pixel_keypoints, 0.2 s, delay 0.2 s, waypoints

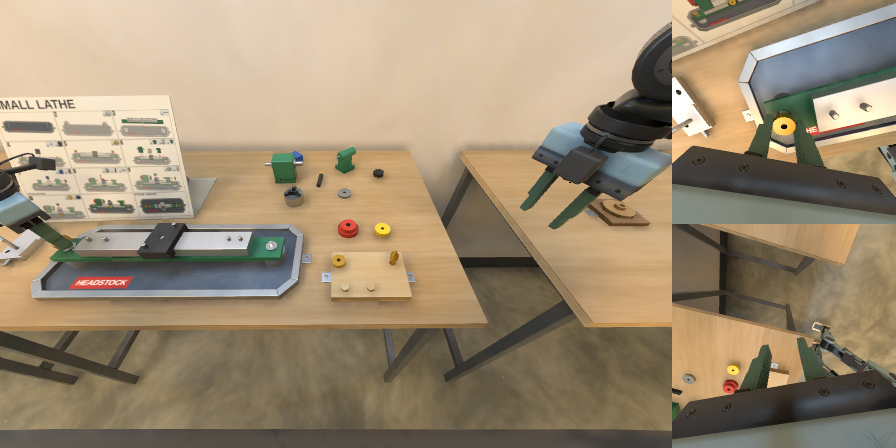R 337 -20 368, -1 69 73, 46 65 -61, 37. L -581 34 474, 0 68 73, 88 35 -32, 29. Base. Head 0 46. Camera 442, 0 -69 -72

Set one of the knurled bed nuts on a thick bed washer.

R770374500688464501723497500 L165460512223531512228520507 B500500500 E497500
